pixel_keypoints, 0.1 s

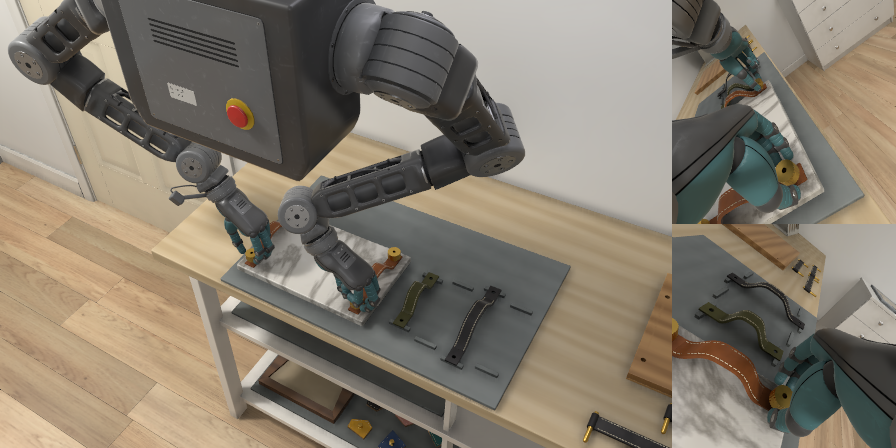R 39 144 1359, 6 73 68, 82 35 -44, 29, tips 15 25 124, 24 69 125, 6 69 125, -10 40 66. L -179 59 1467, 6 72 69, -84 -33 43, 30, tips 15 -25 124, 24 -69 125, 7 -69 125, -10 -40 66. Base. Camera 1094, -6 -73 -69

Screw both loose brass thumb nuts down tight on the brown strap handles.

R517545499509607495529613503t500503500i500495500m500495500r500500500 L405480498406539496424545501t500496500i500504500m500503500r500500499 B500500500
